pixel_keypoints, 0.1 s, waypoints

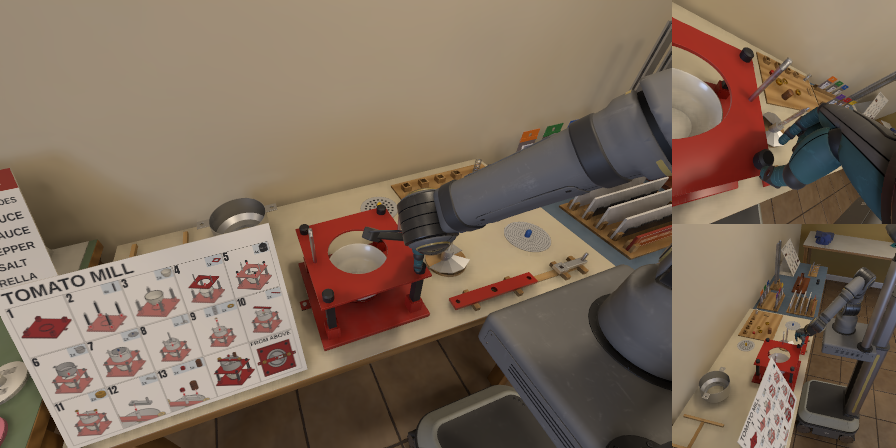R 159 62 585, 6 73 68, 46 -63 63, 21, tips 13 16 105, 13 63 105, 5 36 62. Base. Camera 1409, -6 -73 -68

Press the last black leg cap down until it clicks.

R598464531585547530591528523t500500500i500500500m500500500 B500499500
